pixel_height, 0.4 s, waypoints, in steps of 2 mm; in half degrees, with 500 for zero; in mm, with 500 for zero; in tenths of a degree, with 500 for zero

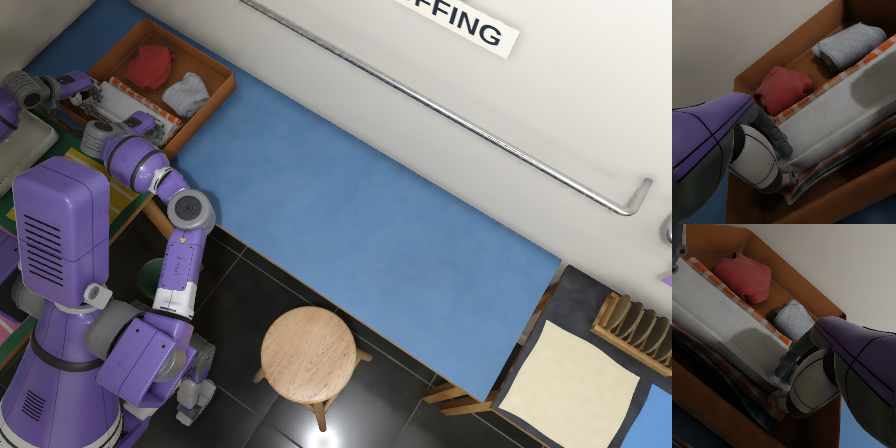R -497 1296 739, 3 100 6, 44 -7 89, 18, tips 15 31 124, 22 64 126, 4 63 125, -13 64 123. L -661 1296 851, 4 100 6, -57 7 -82, 17, tips 15 -31 124, 20 -62 125, 3 -63 125, -13 -67 123. Base. Camera 2126, 1 93 35, 100 -1 0

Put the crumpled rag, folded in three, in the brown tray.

R147136416497500502513t500493500i499505499m500507500r501506499 L093101416498499502514t500507500i501492500m500494501r501497498 B500500500
